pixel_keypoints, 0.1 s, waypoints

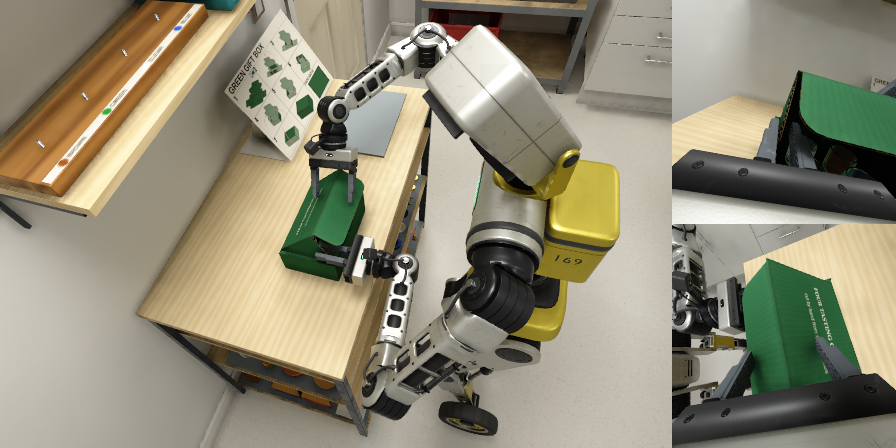R -7 -73 1107, 0 93 36, -92 -14 37, 84. L -35 69 1086, -95 -19 25, 29 -83 48, 16. Base. Camera 1892, -13 -56 -82

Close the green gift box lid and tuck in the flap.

R496385500515459501479452499 L542560491496536492492554492 B500500500
